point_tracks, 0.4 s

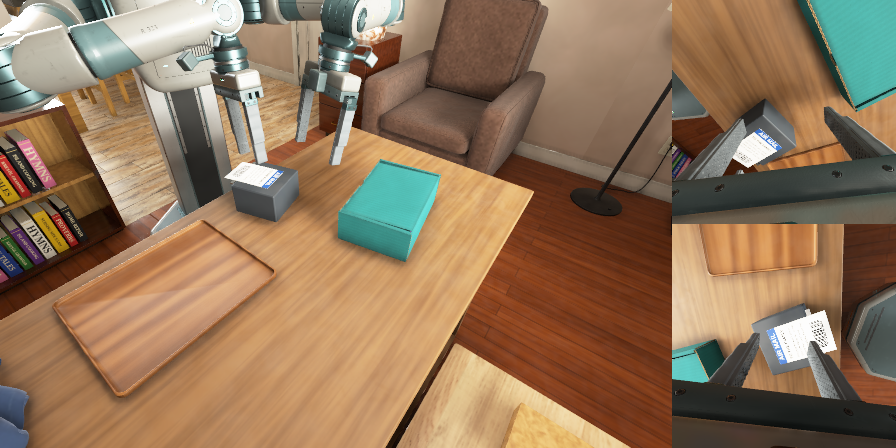R -183 -156 748, 9 84 54, -62 -38 69, 72. L -42 -172 770, -22 83 51, 62 52 -58, 119. Base. Camera 522, 2 -75 -66
0: (237.3, 93.6, 0.683)
1: (260.8, 156.4, 0.716)
2: (241.6, 146.3, 0.779)
10: (327.3, 91.0, 0.709)
11: (335.6, 158.9, 0.730)
12: (298.8, 134.7, 0.811)
base: (0.000, 0.000, 0.000)

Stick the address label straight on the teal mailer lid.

0: (238.3, 94.0, 0.683)
1: (261.5, 156.7, 0.717)
2: (242.2, 146.6, 0.780)
10: (328.1, 91.5, 0.710)
11: (336.3, 159.4, 0.731)
12: (299.4, 135.1, 0.812)
base: (-0.049, 0.030, -0.121)
